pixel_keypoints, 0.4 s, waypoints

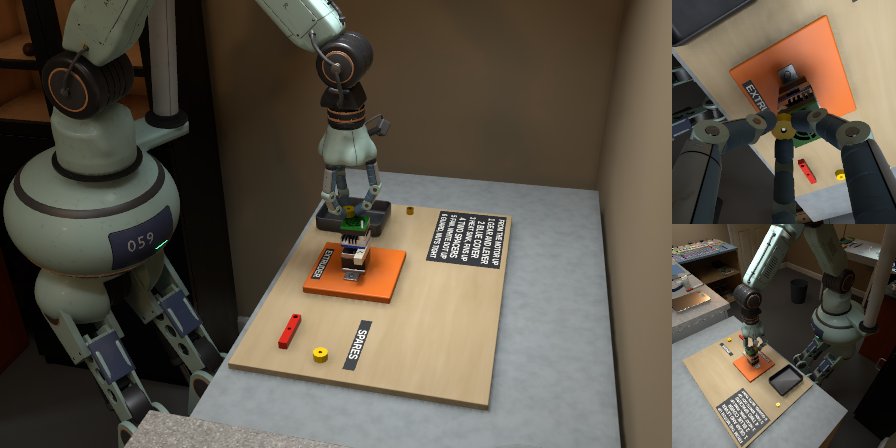R 21 -29 1225, 3 87 49, 30 46 -84, 16, tips 0 -16 147, 14 8 146, -14 8 146. Base. Camera 717, -3 -87 -49

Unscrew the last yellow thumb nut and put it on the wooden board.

R509374500505472490517474509t500512494i487492493m513492493 B500500500
